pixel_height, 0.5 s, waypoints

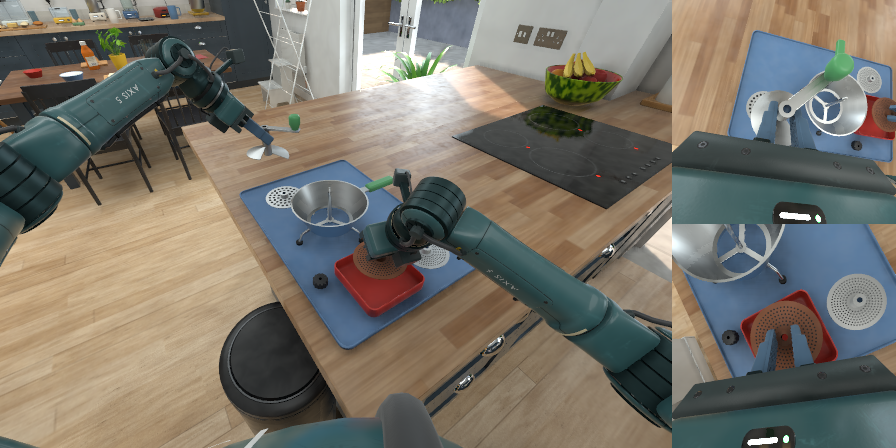R 85 399 378, -15 86 48, 95 0 30, 21. L -156 277 607, 55 77 34, 53 0 -85, 18. Base. Head 11 41. Camera 486, 0 66 75, 100 0 0

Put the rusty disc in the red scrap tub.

R380260063500500500489 L263135209500500500489 B500500500
